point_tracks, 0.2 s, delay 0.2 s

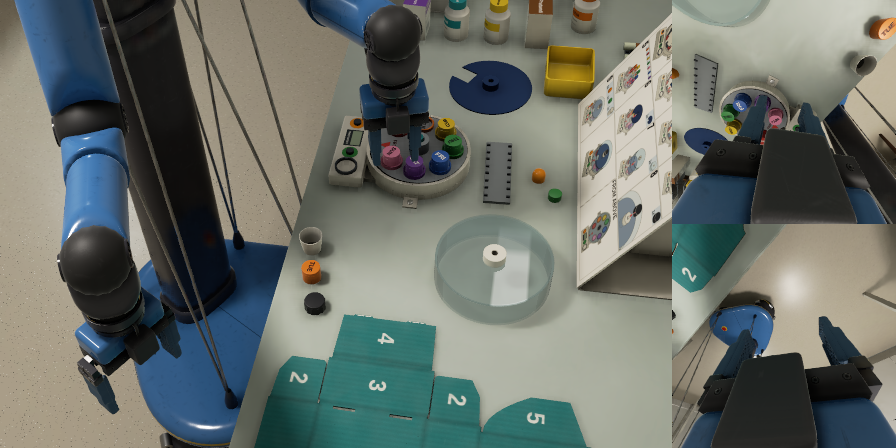R -246 187 1150, 5 66 75, -66 59 -48, 94. L 90 -110 1406, 6 66 75, -99 12 -3, 47. Base. Camera 1113, -5 -66 -75
0: (116.8, 315.8, 1.060)
1: (172.4, 342.7, 1.177)
2: (103.4, 402.9, 1.123)
10: (392.9, 90.9, 1.316)
11: (371.9, 153.6, 1.405)
12: (415.5, 148.6, 1.407)
base: (0.000, 0.000, 0.000)

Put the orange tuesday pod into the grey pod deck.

0: (116.6, 315.9, 1.060)
1: (172.3, 342.7, 1.177)
2: (103.3, 402.9, 1.123)
10: (346.9, 124.8, 1.275)
11: (327.6, 187.4, 1.363)
12: (372.5, 181.7, 1.367)
